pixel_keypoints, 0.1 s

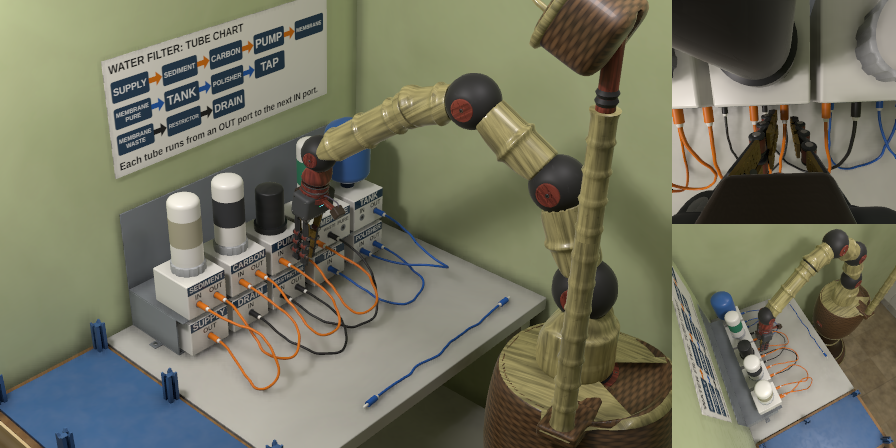R -70 65 2416, -12 80 59, 69 -36 63, 20. Camera 1418, 0 -87 -50

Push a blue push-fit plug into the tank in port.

R476475498463542497478531499
